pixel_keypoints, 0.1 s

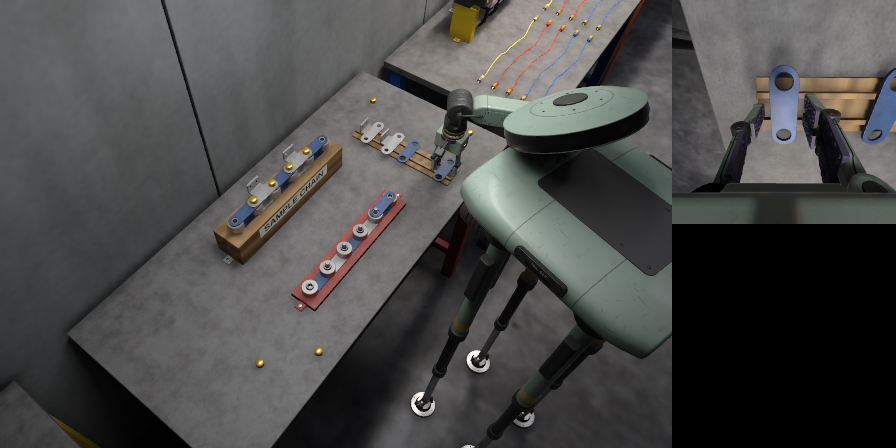R 336 -177 1631, 1 58 81, -80 -48 35, 50. Base. Camera 1259, 0 -58 -81

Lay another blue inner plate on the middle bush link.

R614372501611417505604411496 B500500500
